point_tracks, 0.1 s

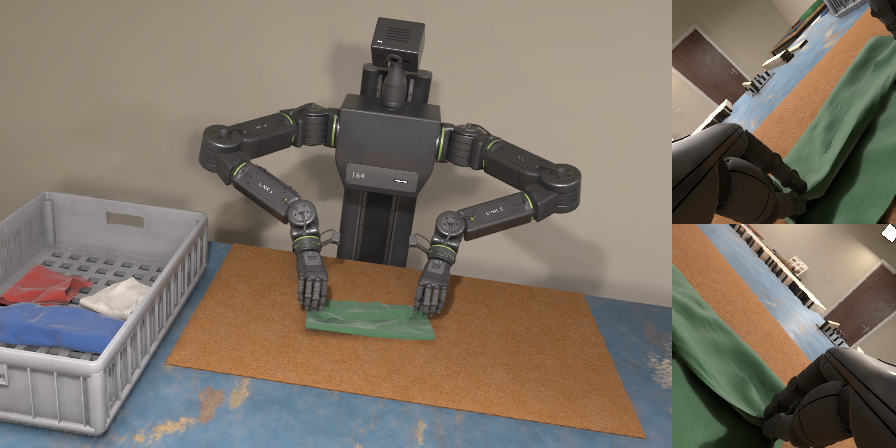R -41 177 1487, -3 99 17, 28 17 -94, 0, tips 13 33 105, 20 43 106, 3 40 107, -11 38 103, -24 40 92. L 189 191 1514, -18 97 17, 29 -12 95, 0, tips 14 -32 105, 23 -41 105, 3 -39 106, -11 -38 102, -23 -39 92. Base. Camera 807, 10 -90 -41
0: (317.9, 250.3, 1.466)
1: (315.2, 302.8, 1.496)
2: (317.6, 305.4, 1.477)
3: (0.013, 0.033, 0.105)
4: (0.020, 0.043, 0.106)
5: (0.003, 0.040, 0.107)
6: (-0.011, 0.038, 0.103)
7: (-0.024, 0.040, 0.092)
10: (431.4, 257.4, 1.493)
11: (420.8, 308.1, 1.523)
12: (419.3, 310.3, 1.504)
13: (0.014, -0.032, 0.105)
14: (0.023, -0.041, 0.105)
15: (0.003, -0.039, 0.106)
16: (-0.011, -0.038, 0.102)
17: (-0.023, -0.039, 0.092)
base: (0.000, 0.000, 0.000)

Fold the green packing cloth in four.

0: (317.5, 250.1, 1.484)
1: (315.0, 302.3, 1.512)
2: (317.3, 304.8, 1.493)
3: (0.015, 0.053, 0.098)
4: (0.017, 0.032, 0.101)
5: (0.004, 0.034, 0.103)
7: (-0.023, 0.041, 0.092)
10: (430.1, 257.1, 1.510)
11: (419.6, 307.5, 1.538)
12: (418.1, 309.5, 1.519)
13: (0.014, -0.051, 0.098)
14: (0.017, -0.030, 0.101)
15: (0.004, -0.034, 0.103)
16: (-0.011, -0.039, 0.102)
